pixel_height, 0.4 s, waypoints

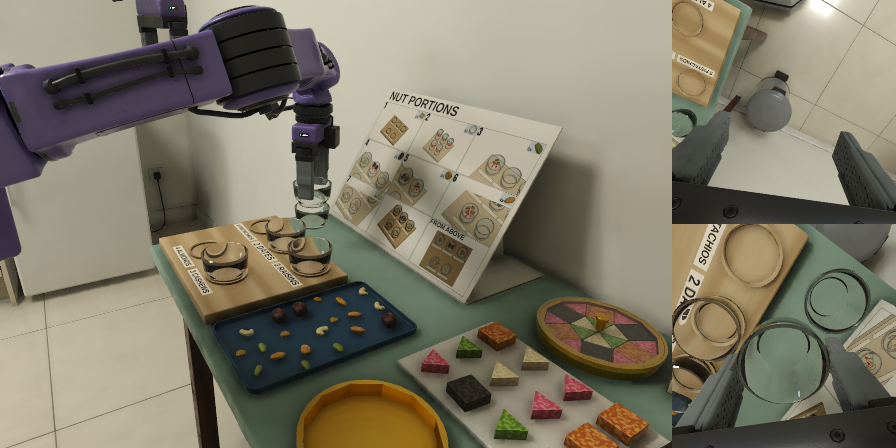R -35 301 855, 1 100 1, 28 -1 96, 73. L -324 109 967, 0 100 0, -73 0 68, 94. Base. Camera 413, 1 41 91, 100 -3 0

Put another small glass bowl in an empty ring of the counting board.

R265196084500493501496 L166068303 B500500501
